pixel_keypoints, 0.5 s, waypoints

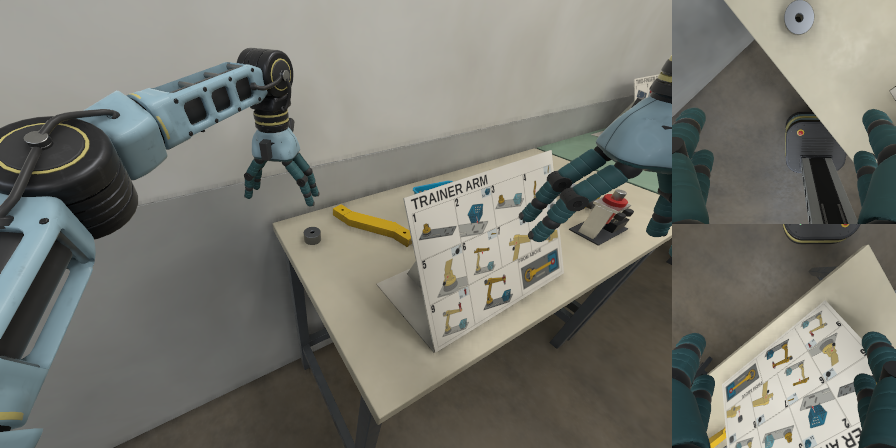R 291 5 311, 0 79 61, -98 -13 17, 112, tips 19 -66 131, 19 66 131, -19 66 131, -19 -66 131. L -112 -67 587, 0 79 61, 98 13 -17, 112, tips 19 66 131, 19 -66 131, -19 -66 131, -19 66 131. Base. Head 12 38. Camera 524, 0 -79 -61

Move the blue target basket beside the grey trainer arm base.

R843340506833517504699494504r500500500 L439366501477456501417445501 B532408578
